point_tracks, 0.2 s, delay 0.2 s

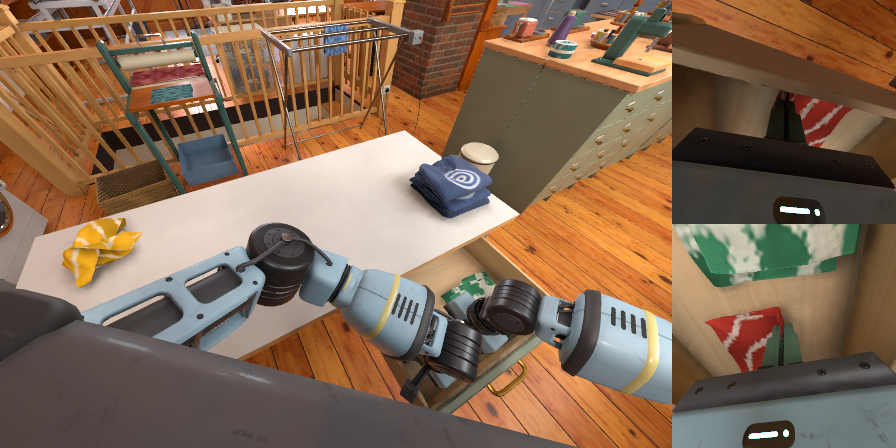R 280 265 579, -15 58 80, 50 74 -44, 3. L 182 303 548, -2 51 86, -54 -73 42, 3. Base. Head 12 50. Camera 1317, 0 -64 -77
0: (479.8, 318.1, 0.482)
1: (445.2, 326.0, 0.584)
2: (452.0, 335.0, 0.573)
10: (432.1, 350.4, 0.445)
11: (409.4, 347.8, 0.553)
12: (416.0, 357.3, 0.544)
base: (0.000, 0.000, 0.000)
head: (0.211, 0.873)

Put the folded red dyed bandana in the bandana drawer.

0: (481.1, 318.4, 0.480)
1: (445.0, 325.0, 0.583)
2: (457.3, 340.5, 0.564)
10: (433.5, 352.7, 0.441)
11: (409.2, 347.9, 0.552)
12: (420.9, 364.8, 0.534)
